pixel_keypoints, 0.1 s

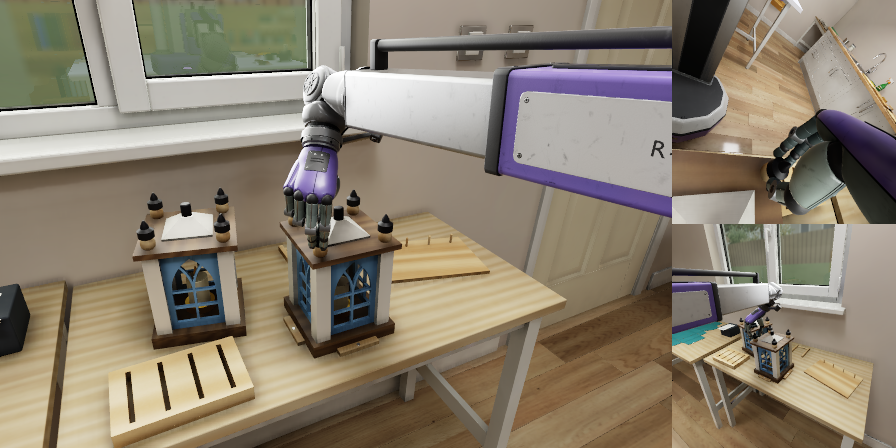R -26 18 685, -7 89 45, -13 44 -89, 21, tips 15 29 122, 24 66 123, 6 63 124, -9 31 79, -18 32 70. Base. Camera 550, 1 -90 -44

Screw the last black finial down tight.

R488409496488507501478526498t500499500i500497500m500500499r500500499l500500500 B500500500
